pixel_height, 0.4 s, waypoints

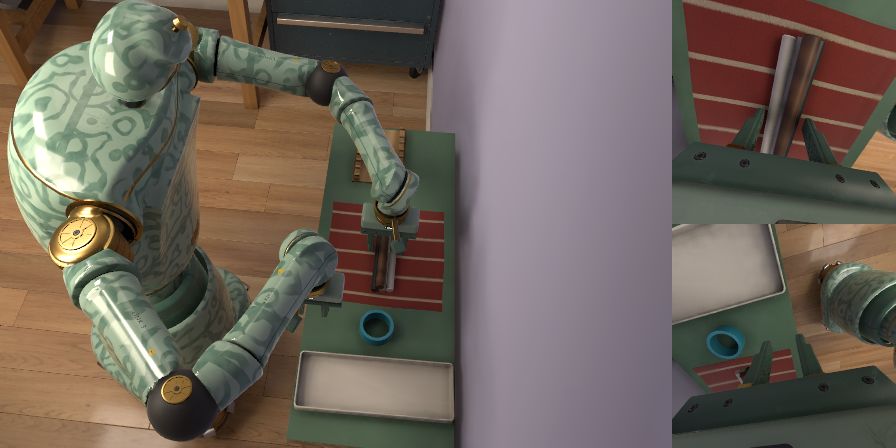R -40 1038 533, 1 100 8, -99 0 12, 33. L 109 1106 713, -1 100 1, -99 -1 13, 54. Base. Camera 1133, 0 82 57, 100 0 0

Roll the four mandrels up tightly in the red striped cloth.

R316293070501501500500 L366219057496500500487 B500500500
